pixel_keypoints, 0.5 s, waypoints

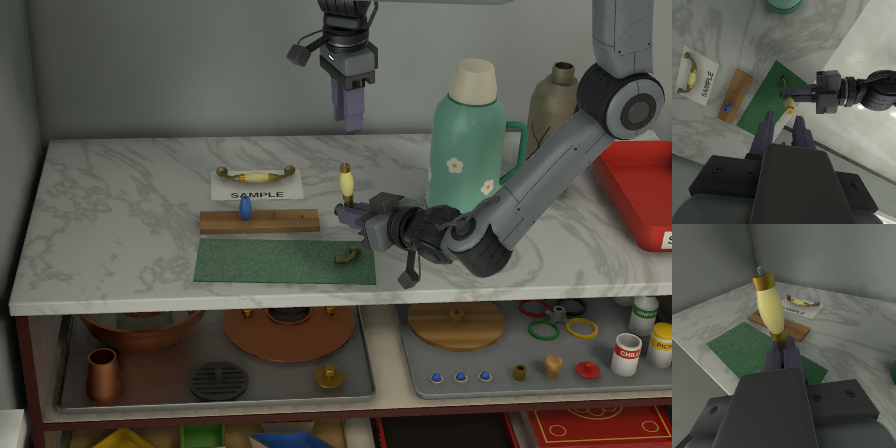R 20 -18 1826, -66 -17 73, 72 -44 54, 7. L 19 -167 1745, 3 83 55, 43 49 -76, 28. Base. Camera 1043, 3 -85 -52

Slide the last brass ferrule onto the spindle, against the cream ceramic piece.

R567528467501523462509518462 L507324531515433530503413529 B500500500
